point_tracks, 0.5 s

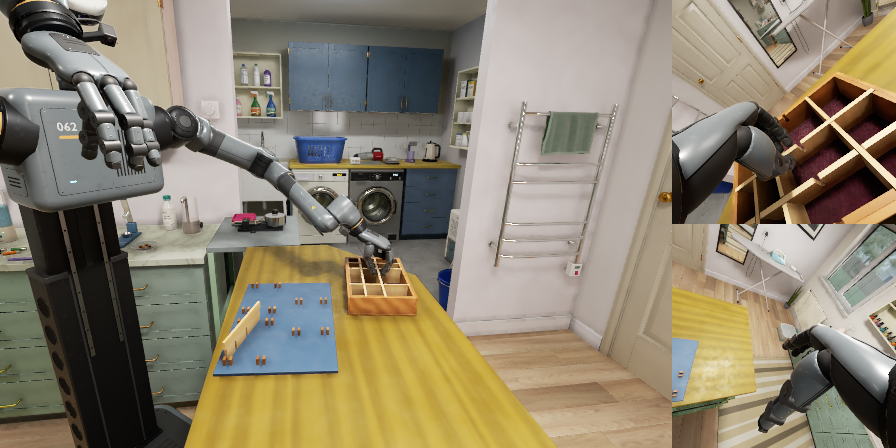R -273 -88 415, -2 95 30, 87 16 -46, 96, tips 17 -13 122, 29 106 123, 6 107 125, -18 107 121. L 132 143 1040, 5 96 27, -100 3 5, 12, tips 17 -32 123, 25 -61 125, 6 -60 124, -13 -42 58. Base. Camera 1363, 2 -95 -30
0: (95.1, 43.3, 0.379)
1: (88.6, 148.9, 0.442)
2: (142.3, 155.0, 0.388)
3: (0.017, -0.013, 0.122)
4: (0.029, 0.106, 0.123)
5: (0.006, 0.107, 0.125)
6: (-0.018, 0.107, 0.121)
10: (377.2, 232.3, 1.007)
11: (372.6, 269.5, 1.040)
12: (382.9, 269.2, 1.039)
13: (0.017, -0.032, 0.123)
14: (0.025, -0.061, 0.125)
15: (0.006, -0.060, 0.124)
16: (-0.013, -0.042, 0.058)
base: (0.000, 0.000, 0.000)

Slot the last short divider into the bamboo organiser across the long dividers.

0: (94.6, 43.3, 0.379)
1: (88.3, 148.9, 0.442)
2: (141.9, 154.9, 0.388)
10: (365.7, 217.6, 0.958)
11: (360.8, 257.0, 0.993)
12: (372.7, 256.7, 0.990)
13: (0.017, -0.031, 0.123)
14: (0.025, -0.062, 0.125)
15: (0.006, -0.063, 0.124)
16: (-0.013, -0.040, 0.066)
base: (0.000, 0.000, 0.001)
